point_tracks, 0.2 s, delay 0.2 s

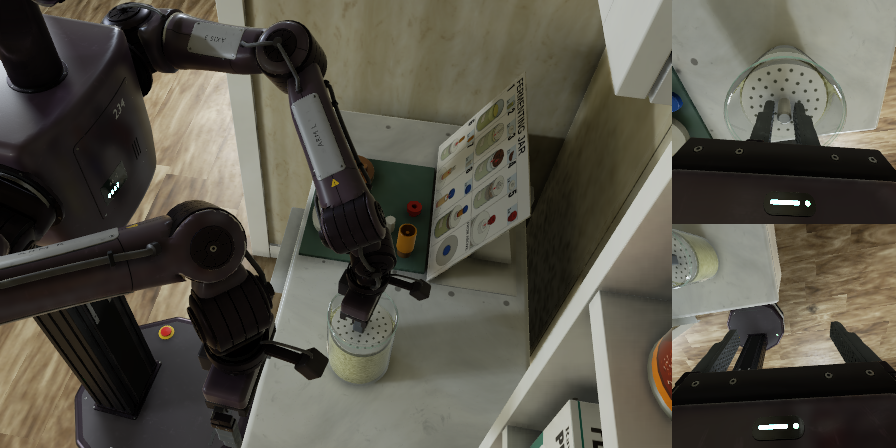R -110 212 759, -2 62 78, -24 76 -61, 110. L 48 169 1073, -3 62 78, -41 71 -58, 23. Base. Camera 1095, 2 -62 -78
0: (238.2, 348.3, 0.665)
1: (263.8, 346.4, 0.798)
2: (230.2, 442.7, 0.719)
10: (366.5, 281.2, 0.979)
11: (357.1, 327.7, 1.061)
12: (366.3, 308.5, 1.085)
base: (0.000, 0.000, 0.000)

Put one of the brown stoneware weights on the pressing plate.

0: (238.4, 348.1, 0.665)
1: (263.9, 346.2, 0.798)
2: (230.3, 442.5, 0.719)
10: (366.3, 280.8, 0.977)
11: (356.2, 329.0, 1.057)
12: (367.0, 306.7, 1.085)
